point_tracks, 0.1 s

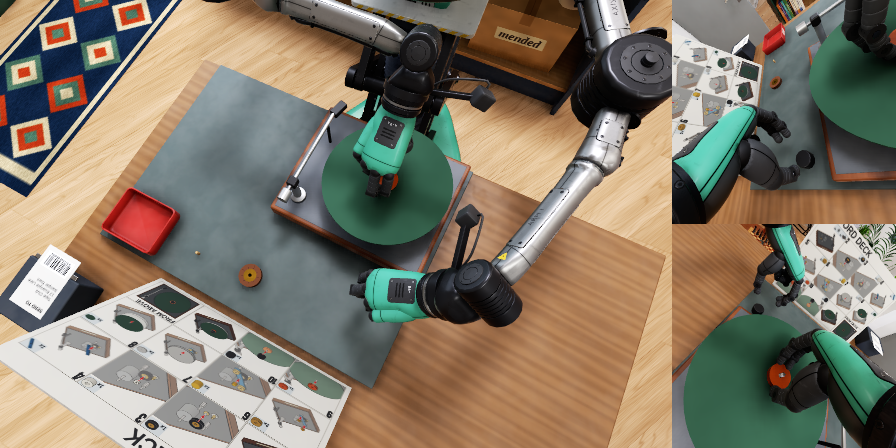R 90 -81 672, 6 30 95, -47 85 -23, 30, tips 15 23 124, 24 68 125, 6 69 125, -10 43 56, -22 42 51. L 84 113 645, 5 31 95, 99 12 -9, 42, tips 15 -18 125, 23 -75 125, 6 -75 125, -10 -40 66, -21 -39 60. Base. Camera 1588, -6 -30 -95
0: (392.1, 142.2, 0.557)
1: (393.2, 164.6, 0.677)
2: (380.4, 188.5, 0.666)
3: (0.015, 0.023, 0.124)
4: (0.024, 0.068, 0.125)
5: (0.006, 0.069, 0.125)
6: (-0.010, 0.043, 0.056)
7: (-0.022, 0.042, 0.051)
10: (391.6, 278.6, 0.531)
11: (404.0, 293.5, 0.642)
12: (366.9, 288.5, 0.648)
13: (0.015, -0.018, 0.125)
14: (0.023, -0.075, 0.125)
15: (0.006, -0.075, 0.125)
16: (-0.010, -0.040, 0.066)
17: (-0.021, -0.039, 0.060)
base: (0.000, 0.000, 0.000)

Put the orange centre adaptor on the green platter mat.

0: (392.0, 143.2, 0.559)
1: (391.1, 169.0, 0.678)
2: (382.3, 185.5, 0.670)
3: (0.017, 0.032, 0.123)
4: (0.024, 0.063, 0.124)
5: (0.006, 0.064, 0.123)
7: (-0.022, 0.042, 0.050)
10: (391.7, 278.5, 0.531)
11: (404.1, 293.4, 0.642)
12: (366.9, 288.4, 0.648)
13: (0.015, -0.018, 0.124)
16: (-0.010, -0.041, 0.066)
